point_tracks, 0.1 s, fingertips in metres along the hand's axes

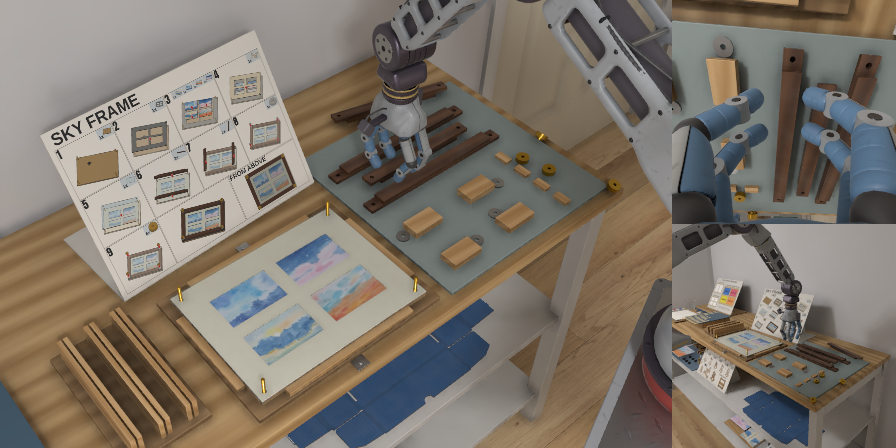R 103 -107 1529, -1 70 71, -71 -51 49, 33, tips 18 -25 146, 18 24 146, -18 24 146, -18 -24 146. Base. Camera 1919, 0 -70 -72
0: (397.9, 107.6, 1.444)
1: (405.0, 169.2, 1.517)
2: (382.5, 154.9, 1.542)
3 thumb: (0.018, -0.025, 0.146)
4 index: (0.018, 0.024, 0.146)
5 middle: (-0.018, 0.024, 0.146)
6 ring: (-0.018, -0.024, 0.146)
base: (0.000, 0.000, 0.000)

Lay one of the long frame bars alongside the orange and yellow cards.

0: (399.3, 104.8, 1.452)
1: (405.2, 166.9, 1.524)
2: (385.0, 151.4, 1.552)
5 middle: (-0.018, 0.025, 0.146)
